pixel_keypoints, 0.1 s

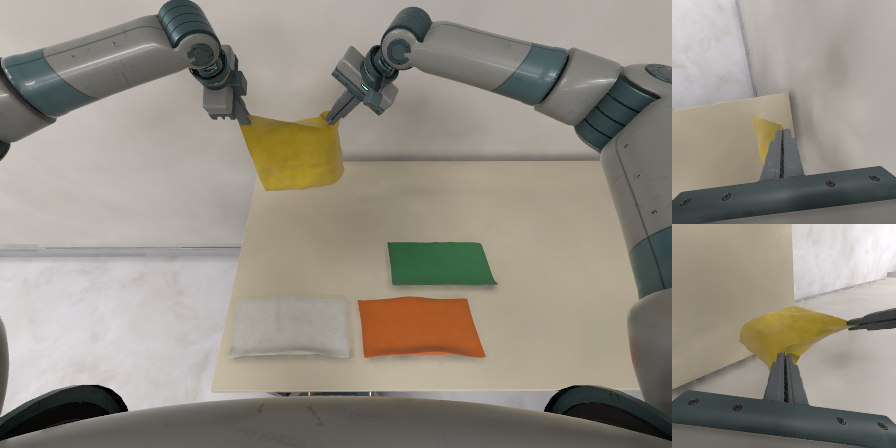R -8 -262 684, -48 17 86, -79 -50 -35, 2. L -224 -259 685, 0 12 99, 1 -99 12, 2. Base. Head 0 55. Camera 1562, 0 -57 -82

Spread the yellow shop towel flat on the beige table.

R523297500498343498493336502 L389298500409337500408346501 B500500500
